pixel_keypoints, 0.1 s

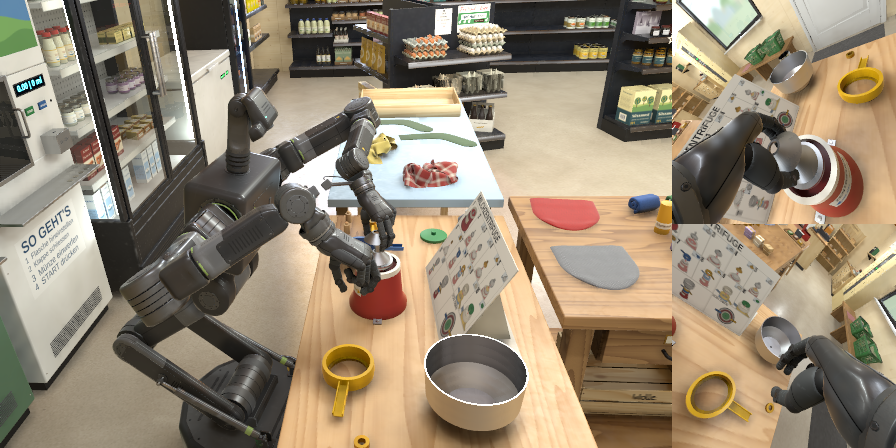R 36 126 1087, 4 88 47, 100 0 -9, 26, tips 15 26 124, 24 67 126, 6 67 125, -10 40 66, -21 39 60. L 110 50 1443, 10 91 39, -57 -27 77, 44, tips 15 -17 124, 24 -79 125, 6 -72 124, -10 -43 56, -22 -42 51. Base. Camera 922, -4 -88 -47

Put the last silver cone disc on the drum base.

R515514500503591500529592500t500499500i500501500r500500500l500500500 L537468503534526499546533507t501490499i499510499m500501499r500501500l500500500 B500500500
